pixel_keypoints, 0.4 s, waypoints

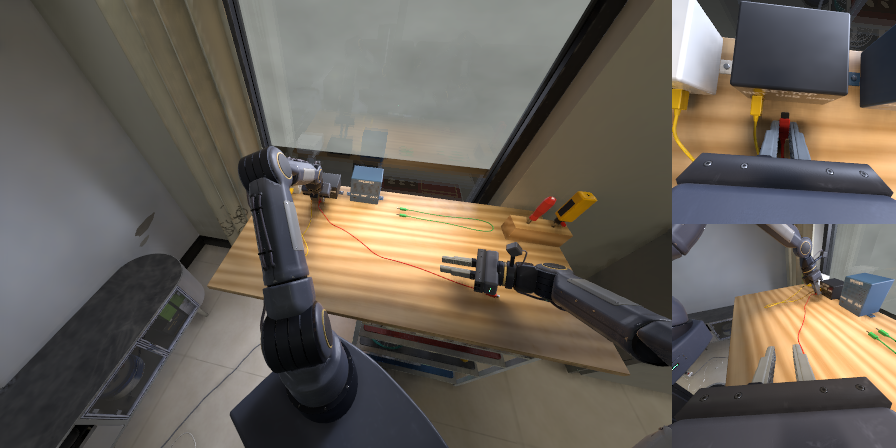R 313 115 640, -84 -8 54, 45 -66 60, 24. L -70 -113 999, 9 29 95, 98 15 -14, 14. Base. Camera 703, 0 -67 -75

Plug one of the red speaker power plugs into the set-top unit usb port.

R659571501 L480440510487459510483457508 B500500500
